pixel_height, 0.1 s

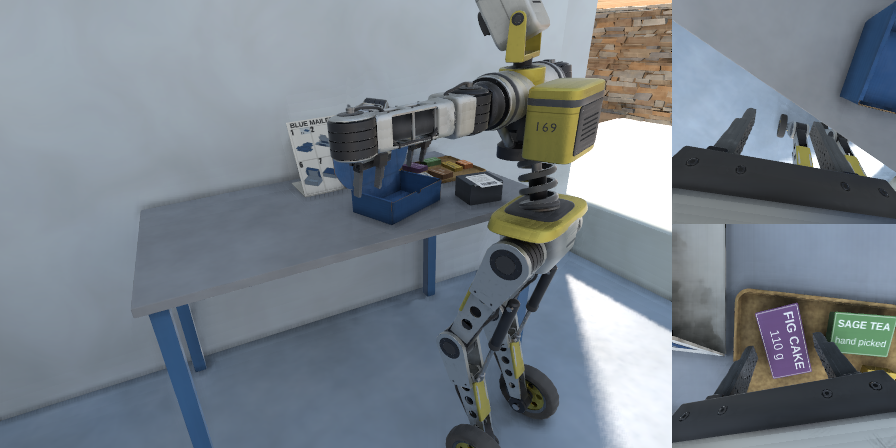R 297 531 1713, -14 98 17, 76 0 65, 72. L 55 392 1055, -12 99 13, 73 0 69, 70. Base. Camera 575, -3 42 91, 100 8 0

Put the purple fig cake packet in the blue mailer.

R414164024500500500500 L367187183 B500500500
